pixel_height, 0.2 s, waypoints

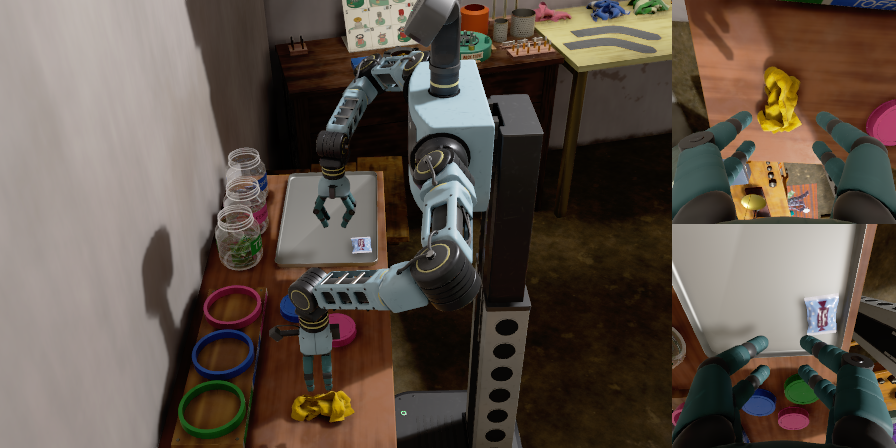R -67 1161 1623, -2 100 -9, 100 1 -10, 32, tips 19 -24 131, 19 25 131, -19 24 131, -19 -24 131. L -101 1156 1079, 0 100 0, -4 0 100, 66, tips 19 41 131, 19 -41 131, -19 -41 131, -19 41 131. Base. Camera 1272, -3 59 81, 100 6 0

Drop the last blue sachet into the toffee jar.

R354223091509495498500i500500500m500500500r500500500 L318369116500500500501t500500500i500500500m500499500r500500500 B500500500
